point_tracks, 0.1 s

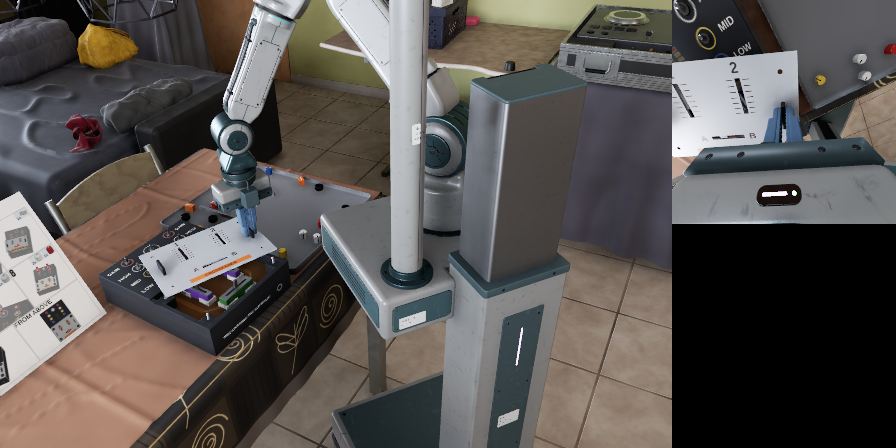R -184 11 1279, 6 82 56, 83 -36 43, 6. Base. Camera 842, -6 -83 -56
0: (239.4, 178.9, 1.212)
1: (242.4, 230.2, 1.274)
2: (253.2, 225.9, 1.285)
base: (0.000, 0.000, 0.000)

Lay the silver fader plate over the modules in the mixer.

0: (239.8, 182.4, 1.202)
1: (244.7, 233.9, 1.264)
2: (251.7, 229.4, 1.276)
